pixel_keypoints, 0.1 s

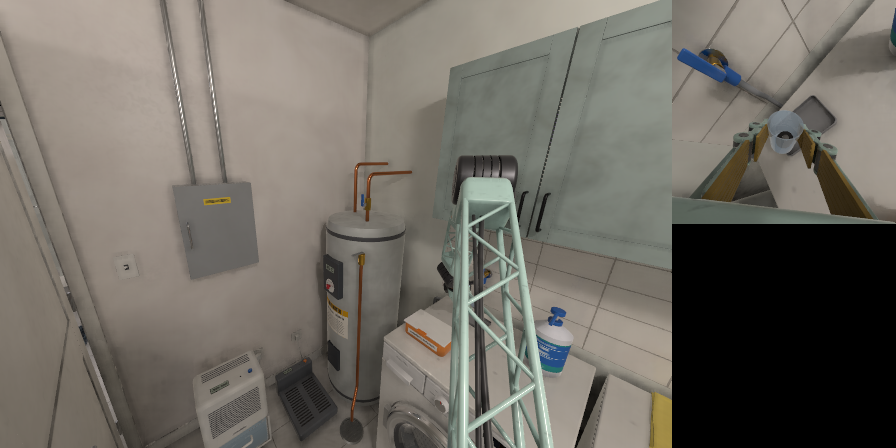R 643 380 1099, 55 55 63, -14 80 -58, 55. Base. Camera 775, 0 -96 -28

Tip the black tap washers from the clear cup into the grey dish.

R624599516628602512627619526 B500500500
